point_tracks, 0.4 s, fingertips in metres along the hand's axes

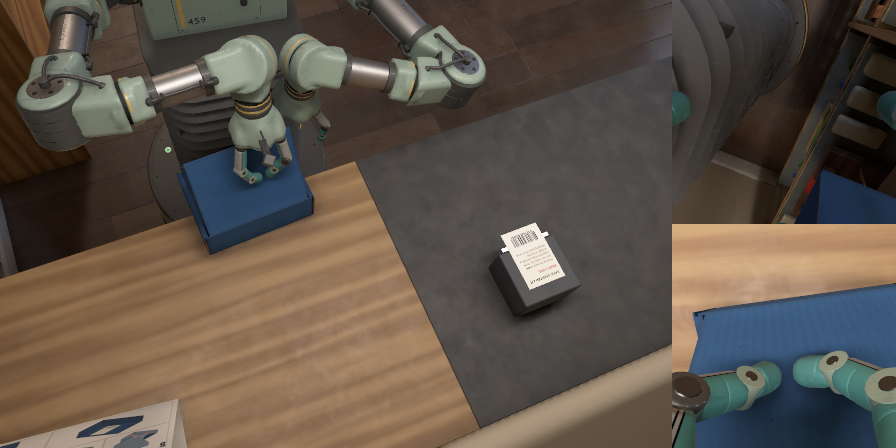R -130 -96 1160, 2 61 79, -98 -16 15, 15, tips 0 -11 145, 15 7 144, -17 10 145. L -95 -205 1324, -19 30 93, 93 36 8, 123, tips 0 70 146, 60 -35 147, -59 -36 147. Base. Camera 2024, 6 -39 -92
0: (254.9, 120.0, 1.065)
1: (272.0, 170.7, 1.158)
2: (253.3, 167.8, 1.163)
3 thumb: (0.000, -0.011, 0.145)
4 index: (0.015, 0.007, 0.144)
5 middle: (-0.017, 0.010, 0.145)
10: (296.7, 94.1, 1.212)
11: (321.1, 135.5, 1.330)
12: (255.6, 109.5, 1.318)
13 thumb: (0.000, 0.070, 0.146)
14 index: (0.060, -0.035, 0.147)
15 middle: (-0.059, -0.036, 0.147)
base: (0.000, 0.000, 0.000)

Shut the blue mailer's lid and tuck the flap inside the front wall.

0: (258.4, 132.9, 1.061)
1: (271.6, 184.4, 1.151)
2: (260.9, 182.7, 1.154)
3 thumb: (0.000, -0.007, 0.143)
4 index: (0.009, 0.005, 0.143)
5 middle: (-0.008, 0.005, 0.142)
10: (310.8, 109.7, 1.206)
11: (331.2, 158.8, 1.314)
12: (268.3, 125.3, 1.312)
13 thumb: (0.000, 0.070, 0.147)
15 middle: (-0.062, -0.035, 0.147)
